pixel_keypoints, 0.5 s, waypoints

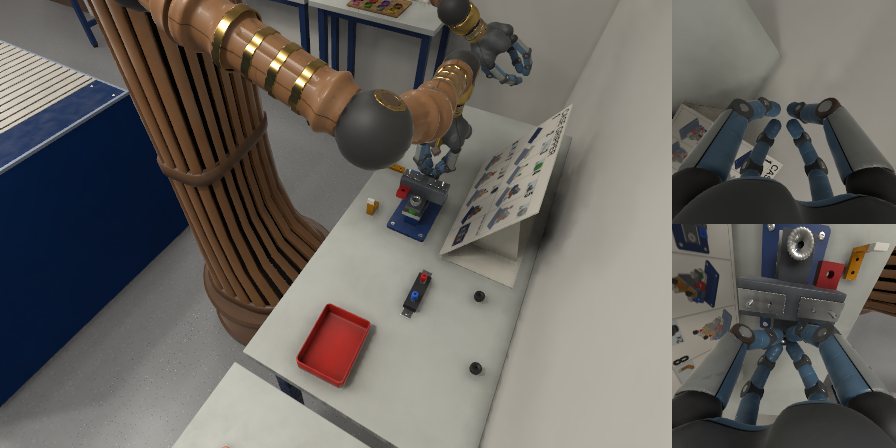R 265 -154 1055, 0 62 78, -40 -72 57, 11, tips 0 -15 177, 18 -1 179, 2 16 177, -15 -1 177. L 530 -438 1135, 79 44 42, 32 -89 34, 19, tips 0 19 179, 20 0 179, 0 -19 179, -19 0 179. Base. Camera 845, 0 -63 -78

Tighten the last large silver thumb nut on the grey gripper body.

R605368510594424513597417506t500512493i478501487m498481489r519501489 L654236500t500501500i500501500m500500500r500500500 B500500500
